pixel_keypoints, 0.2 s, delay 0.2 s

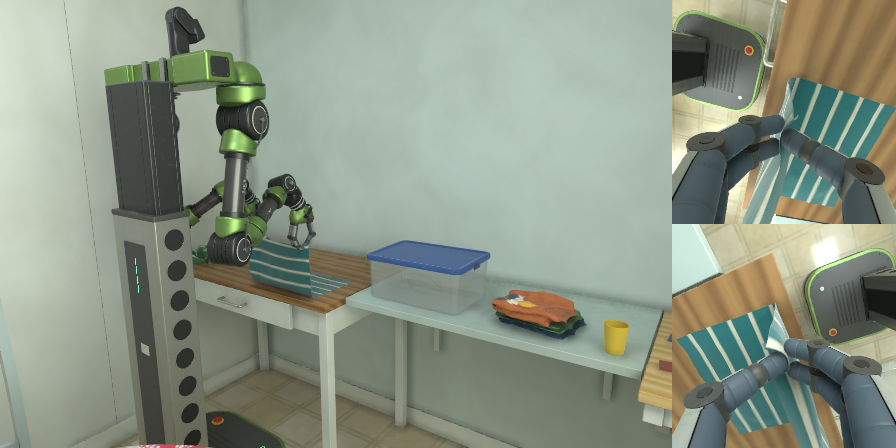R -120 80 1750, 3 98 20, -81 14 -56, 0, tips 0 -7 142, 12 8 144, -12 10 145. L -329 49 1928, 3 98 20, 48 -19 86, 0, tips 0 6 141, 12 -8 144, -12 -9 144. Base. Camera 1400, -2 -98 -20

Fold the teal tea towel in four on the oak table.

R469490516476535521472537522t500516491i500485493m500485493 L419478514425520519422523519t500485493i500513494m500514493 B500500500
